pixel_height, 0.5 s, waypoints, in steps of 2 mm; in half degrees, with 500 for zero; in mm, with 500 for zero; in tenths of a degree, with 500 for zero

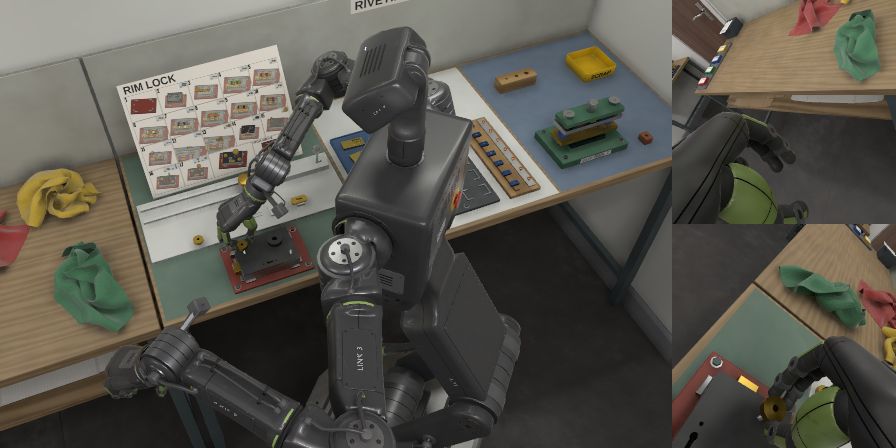R -255 1276 1028, 0 100 0, -93 0 -37, 16, tips 14 26 125, 24 59 126, 6 55 125, -10 43 55, -22 42 51. L -343 1069 556, 0 100 1, 92 0 -39, 36, tips 15 -21 125, 24 -72 126, 6 -72 126, -10 -40 66, -22 -39 60. Base. Camera 2169, -2 76 65, 100 2 0

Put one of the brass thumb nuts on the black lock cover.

R239243444500500500485t502518495i498488496m500493497r500499500l501500501 L146384550500500500501i500500500m500500500r500500500l500500500 B500500500
